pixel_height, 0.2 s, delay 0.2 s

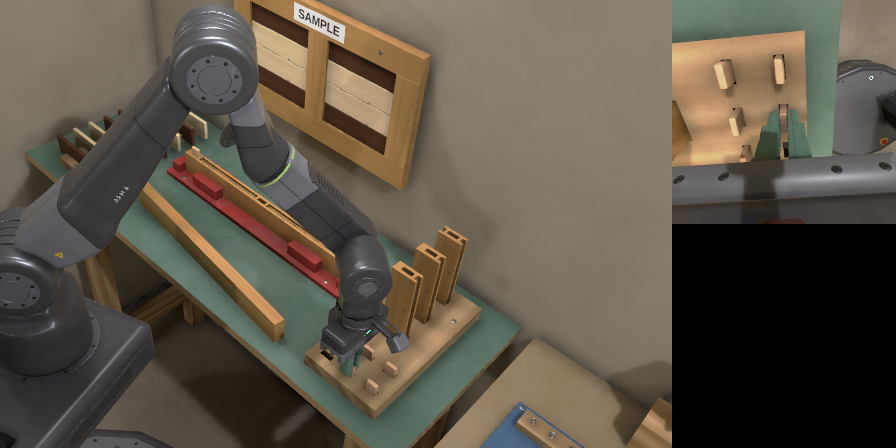R 95 924 687, 0 100 0, -68 0 -74, 7. Base. Camera 973, 5 66 75, 100 -8 0

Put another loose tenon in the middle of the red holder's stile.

R349358065500500500493 B500500500
